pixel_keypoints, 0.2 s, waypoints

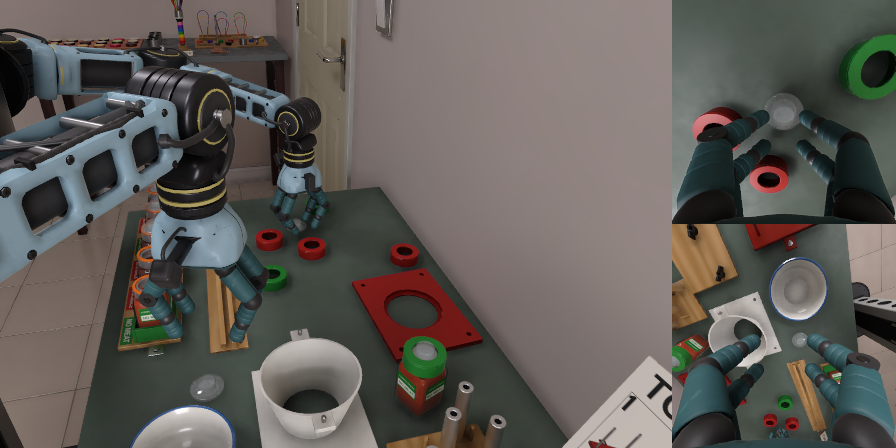R -131 97 517, -2 86 51, -100 -5 5, 47, tips 19 -32 131, 19 32 131, -19 32 131, -19 -32 131. L -73 -4 1016, -2 86 51, 83 -27 49, 30, tips 19 23 131, 19 -23 131, -19 -22 131, -19 22 131. Base. Camera 538, 2 -86 -51

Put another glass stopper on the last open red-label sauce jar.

R361488500408639500342633500t500500501i500500500m500500500r500500500 L463419502475493503452504500t500500500i500500500m500500500r500500500 B500500500
